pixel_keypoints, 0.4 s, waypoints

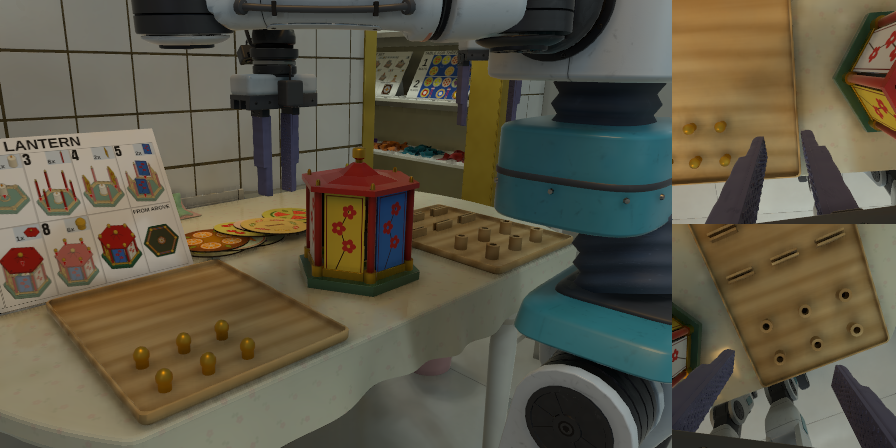R 316 -220 1121, -1 96 28, 98 -5 19, 100. L -91 -60 826, -1 96 29, 70 -20 69, 36. Base. Camera 391, 1 -96 -28

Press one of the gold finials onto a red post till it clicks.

R653254500622343500674342500 L383451422402565427371580423 B500500500
